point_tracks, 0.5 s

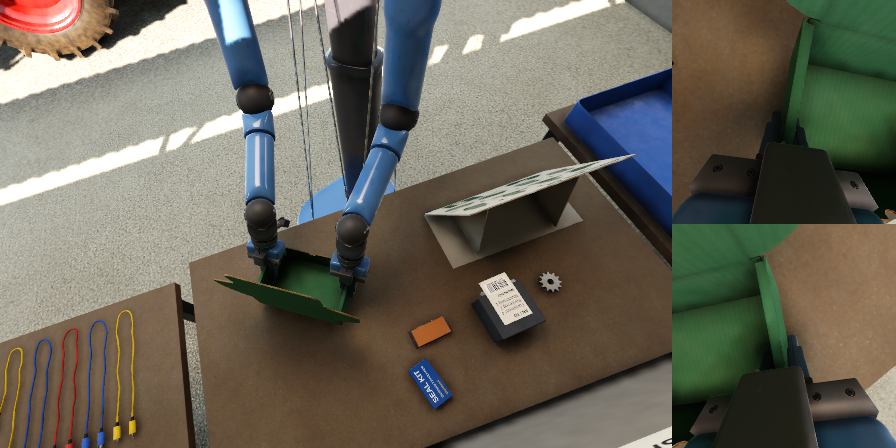R -192 146 930, -2 77 64, -95 -21 22, 14. L 35 185 883, -1 77 64, -95 -20 22, 13. Base. Camera 1717, -11 -44 -89
0: (264.6, 242.8, 0.853)
1: (274.9, 273.9, 0.926)
2: (264.4, 271.1, 0.933)
10: (349.2, 259.5, 0.806)
11: (341.8, 287.8, 0.887)
12: (353.2, 290.7, 0.880)
base: (0.000, 0.000, 0.000)

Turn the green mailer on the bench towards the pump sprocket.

0: (264.3, 242.6, 0.854)
1: (274.3, 273.8, 0.926)
2: (264.4, 271.1, 0.934)
10: (348.3, 259.5, 0.806)
11: (342.3, 288.1, 0.886)
12: (350.7, 290.2, 0.880)
base: (0.006, 0.047, -0.152)
